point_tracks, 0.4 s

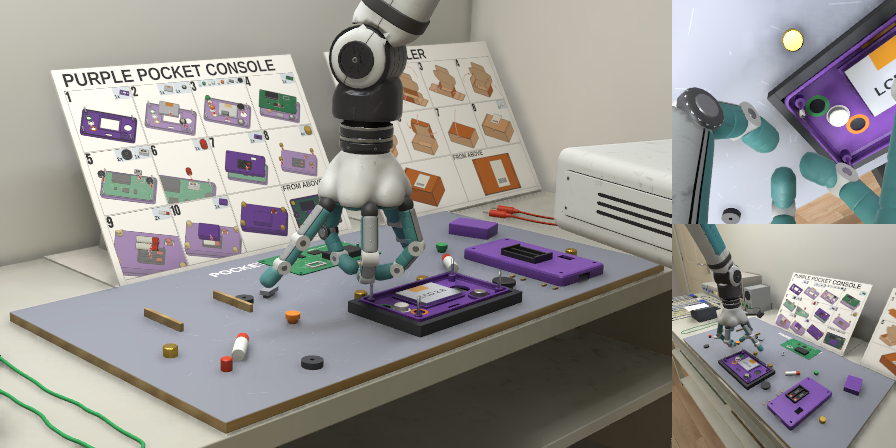R 31 61 1221, -2 97 25, 66 20 -73, 23, tips 0 -20 132, 112 -36 130, 11 16 132, -11 15 132, -109 -35 133. Base. Camera 424, 2 -97 -25
0: (364.4, 174.0, 1.191)
1: (349.4, 272.3, 1.236)
2: (374.5, 281.0, 1.205)
3: (0.000, -0.020, 0.132)
4: (0.112, -0.036, 0.130)
5: (0.011, 0.016, 0.132)
6: (-0.011, 0.015, 0.132)
7: (-0.109, -0.035, 0.133)
base: (0.000, 0.000, 0.000)

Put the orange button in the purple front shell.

0: (299.5, 190.0, 1.180)
1: (285.2, 288.7, 1.225)
2: (310.5, 297.7, 1.195)
4: (0.113, -0.037, 0.129)
7: (-0.113, -0.037, 0.129)
